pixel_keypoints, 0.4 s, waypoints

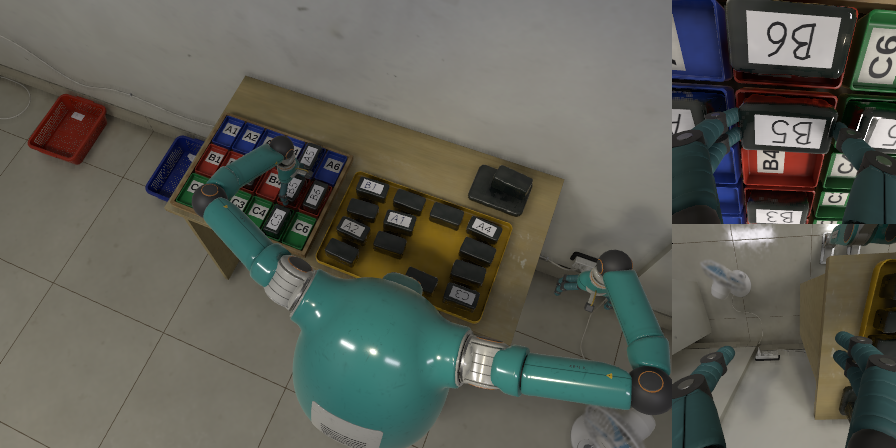R 654 193 1568, 7 42 90, -91 -33 23, 111, tips 0 -65 145, 12 64 146, -12 64 146. L -141 -123 1946, 8 43 90, -39 84 -37, 96, tips 0 60 145, 12 -53 147, -12 -53 146. Base. Camera 1753, -6 -42 -90

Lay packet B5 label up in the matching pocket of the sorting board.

R759585500t500500500m500500500 L452407481450461481466411484t500508500i500490500m500490500
